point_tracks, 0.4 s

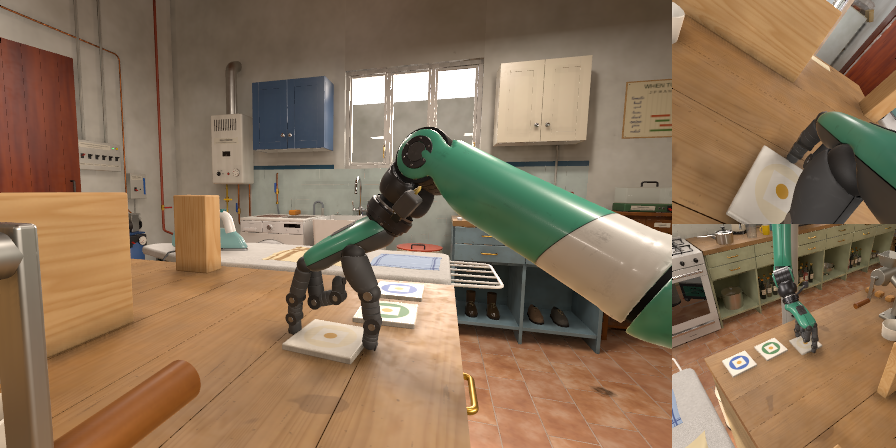R -6 149 492, -2 99 10, -93 -5 37, 63, tips 22 2 153, 21 117 155, 9 54 80. Camera 216, 1 -100 -10
0: (332.1, 244.5, 0.480)
1: (358.7, 333.1, 0.476)
2: (304.5, 323.3, 0.508)
3: (0.022, 0.002, 0.153)
4: (0.021, 0.117, 0.155)
5: (0.009, 0.054, 0.080)

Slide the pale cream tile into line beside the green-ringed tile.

0: (372.4, 250.7, 0.455)
1: (395.1, 342.7, 0.456)
2: (345.0, 335.1, 0.477)
3: (0.021, 0.010, 0.154)
4: (0.022, 0.108, 0.156)
5: (0.009, 0.056, 0.079)
